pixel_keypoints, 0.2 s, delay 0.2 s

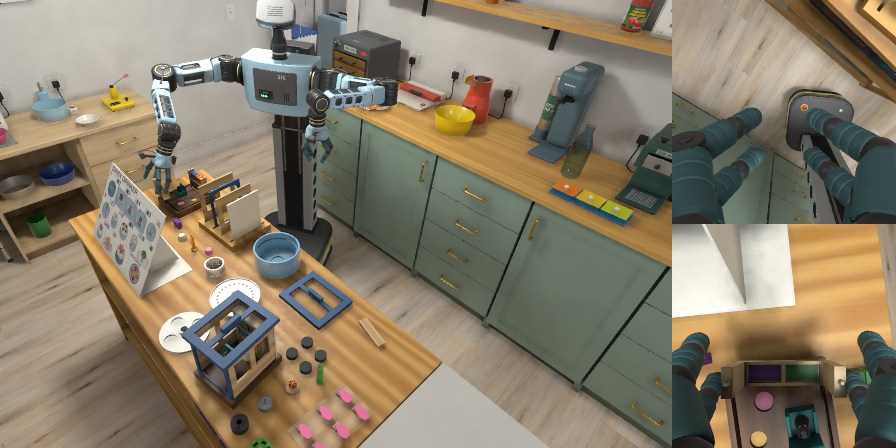R -715 -161 1680, -38 85 36, -61 -52 60, 112, tips 18 -66 131, 19 66 131, -19 58 131, -19 -59 130. L -72 -256 1606, -4 77 63, -98 -15 12, 33, tips 19 25 131, 19 -25 131, -19 -26 131, -19 26 131. Base. Camera 1100, 4 -77 -63

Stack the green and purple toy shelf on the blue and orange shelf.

R351366517352418518337398512i500501500m500485502r500514503 L481355500472397500489399500i500500500m500500500r500500500 B500500500
